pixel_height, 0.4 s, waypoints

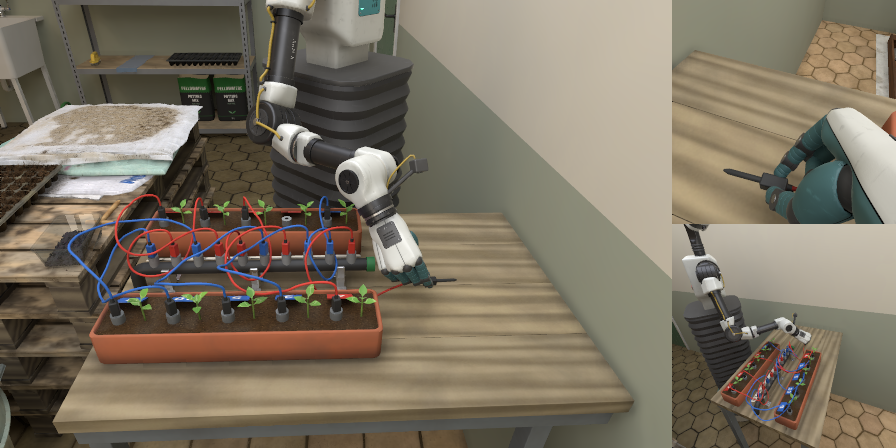R 173 523 645, 53 84 12, 8 8 -99, 1, tips 15 36 124, 16 58 125, 7 44 63, -10 41 56, -21 41 51. Base. Camera 586, 1 53 85, 100 -1 0

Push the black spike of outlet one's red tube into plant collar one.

R427247129492497534499t503522490i504477490m500500500r500502499l500500500 B500500500
